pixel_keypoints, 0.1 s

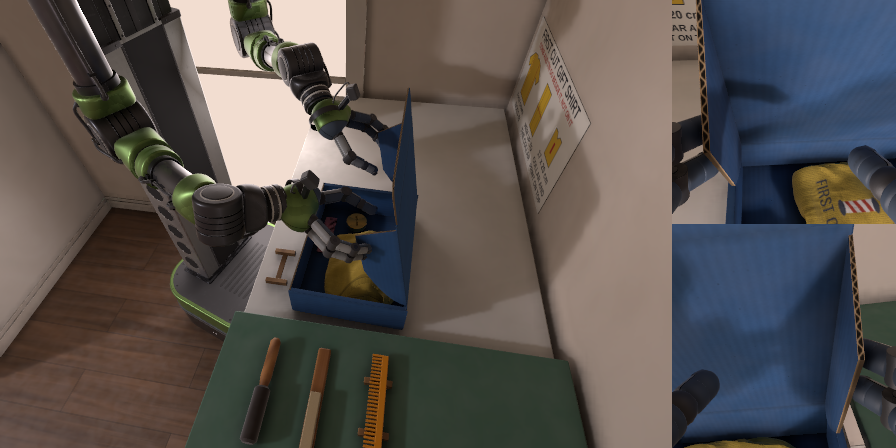R 48 8 643, 94 34 10, -20 75 -63, 75, tips 0 -47 145, 12 46 146, -12 45 146. L 84 -142 771, 80 56 22, -34 72 -60, 75, tips 0 46 145, 12 -47 146, -12 -44 147. Base. Camera 730, -2 -65 -76

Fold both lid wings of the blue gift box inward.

R449481521519482517512542523t500500500i500498501m500499501 L484340531521418524537380515t500501500i500503500m500501500 B500500500
